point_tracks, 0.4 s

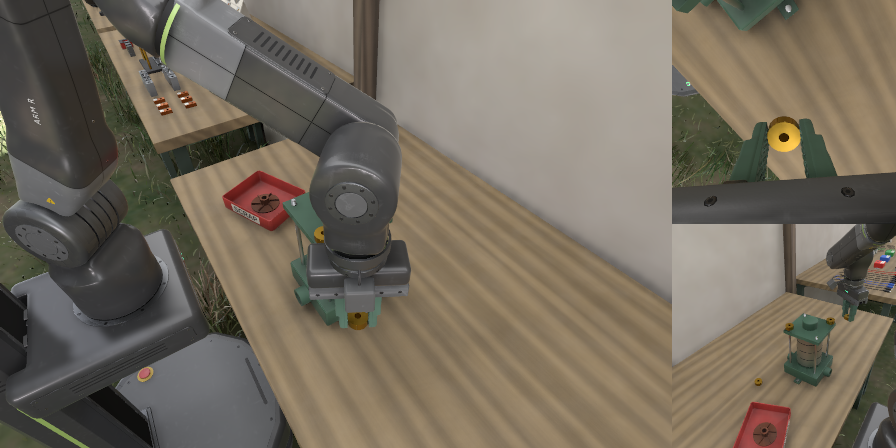R 29 121 493, 4 72 69, 100 -4 -2, 27. Camera 604, -4 -72 -70
0: (356.6, 254.7, 0.410)
1: (339.1, 315.9, 0.494)
2: (374.6, 314.6, 0.493)

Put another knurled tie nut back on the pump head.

0: (369.1, 170.9, 0.403)
1: (361.0, 250.1, 0.482)
2: (372.7, 242.7, 0.490)
